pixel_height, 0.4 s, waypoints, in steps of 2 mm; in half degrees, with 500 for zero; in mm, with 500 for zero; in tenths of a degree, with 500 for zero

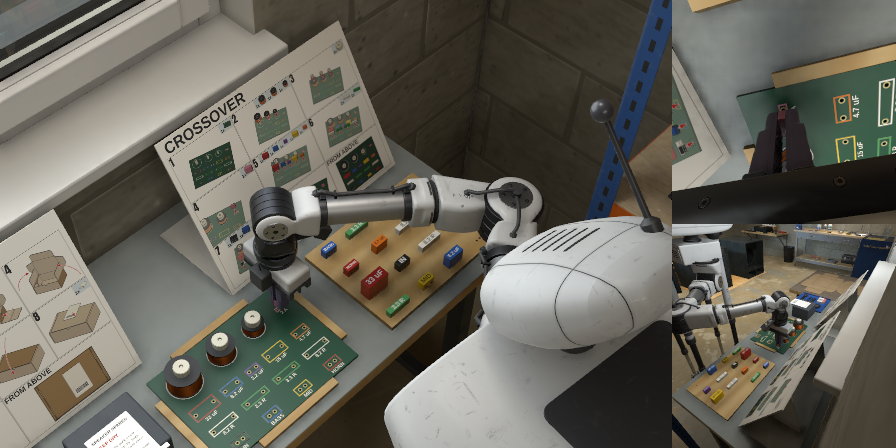R -93 1379 963, 0 100 1, 70 0 -72, 6. Base. Camera 2180, 0 77 63, 100 0 0

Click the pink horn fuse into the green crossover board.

R278299399500499500494
